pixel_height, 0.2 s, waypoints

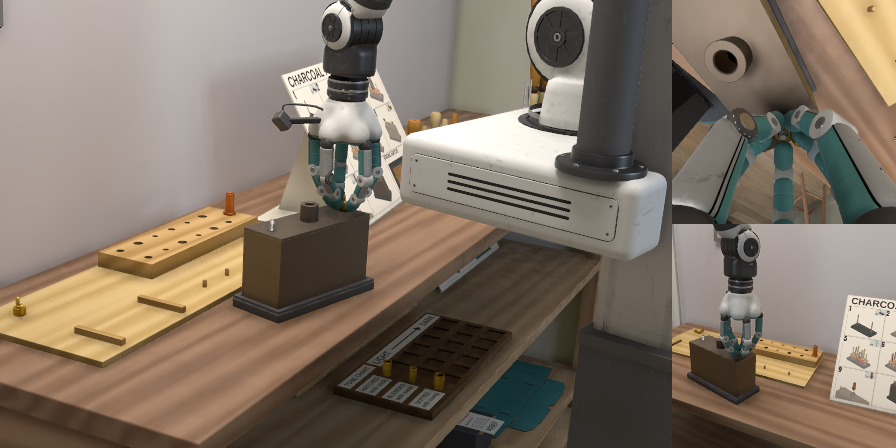R 32 442 1593, 0 100 0, 55 0 84, 15, tips 0 -11 147, 11 -4 148, 10 11 148, -13 17 147, -20 -4 148. Base. Camera 580, 2 29 96, 100 -6 0

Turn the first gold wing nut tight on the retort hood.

R340197139500501500485t500506499i493502501m494495498r500500500l503499499 B500500500
